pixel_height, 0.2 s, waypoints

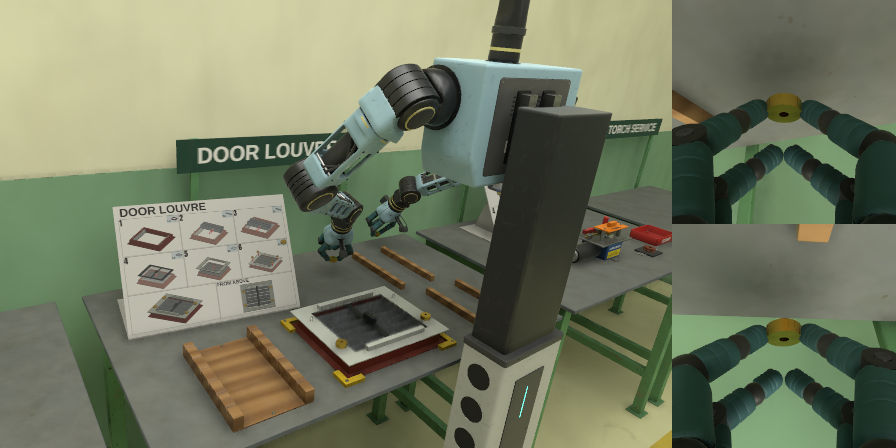R 188 624 1653, -38 80 47, -78 0 -63, 19, tips 18 -18 130, 19 18 131, -19 8 128, -19 -9 128. L 44 623 1417, -10 84 53, -98 0 -19, 20, tips 19 18 130, 19 -18 131, -19 -8 128, -19 8 128. Base. Camera 685, 3 35 94, 100 -9 0

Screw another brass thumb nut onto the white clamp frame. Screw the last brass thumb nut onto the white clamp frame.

R374222079500500500485t500508498i500486495m500497499r500503499 L333246080500500500485t500492497i500514495m500504498r500496498 B500500500
